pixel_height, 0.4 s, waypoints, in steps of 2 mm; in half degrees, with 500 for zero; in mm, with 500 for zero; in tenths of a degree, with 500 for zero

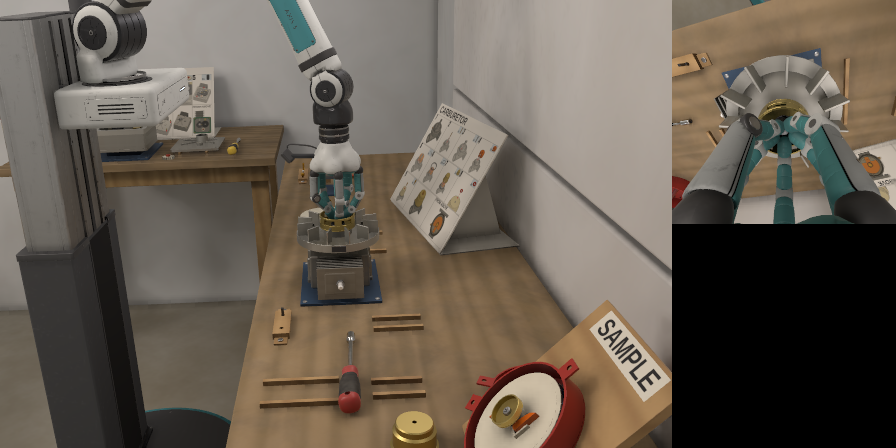R -15 456 1341, 1 100 -1, 91 0 41, 10, tips 0 -12 145, 13 -6 146, 9 10 146, -7 11 146, -13 -4 146. Base. Camera 1446, -1 34 94, 100 4 0

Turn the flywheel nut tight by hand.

R336214493501595500490t500511493i480508487m488485488r511484487l520506487 B500500500
